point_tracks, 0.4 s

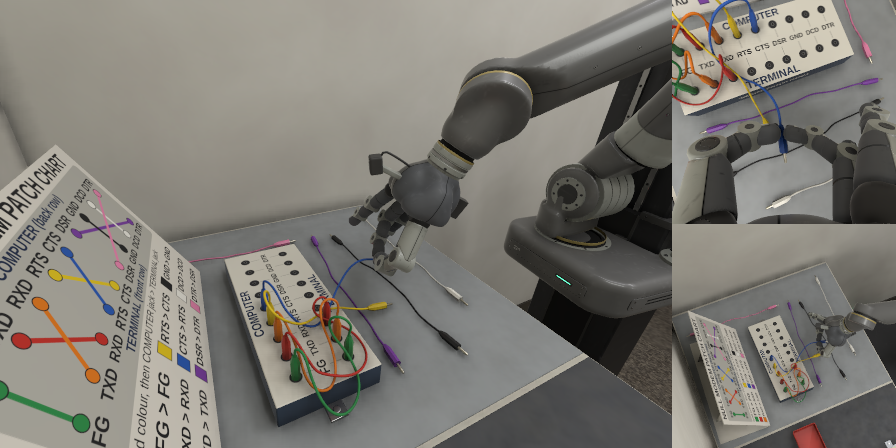R 67 55 550, -48 76 43, -3 -51 86, 3, tips 0 -16 158, 30 105 172, 0 10 160, -30 98 175. Base. Camera 1213, 1 -89 -46
0: (419.2, 198.7, 0.498)
1: (376.7, 261.0, 0.540)
2: (374.8, 252.8, 0.560)
3: (0.000, -0.016, 0.158)
4: (0.030, 0.105, 0.172)
5: (0.000, 0.010, 0.160)
6: (-0.030, 0.098, 0.175)
base: (0.000, 0.000, 0.000)

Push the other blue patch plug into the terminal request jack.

0: (417.1, 212.5, 0.462)
1: (355.1, 258.7, 0.516)
2: (357.8, 251.5, 0.533)
3: (0.000, -0.011, 0.155)
4: (0.030, 0.104, 0.172)
5: (0.000, 0.001, 0.155)
6: (-0.030, 0.095, 0.175)
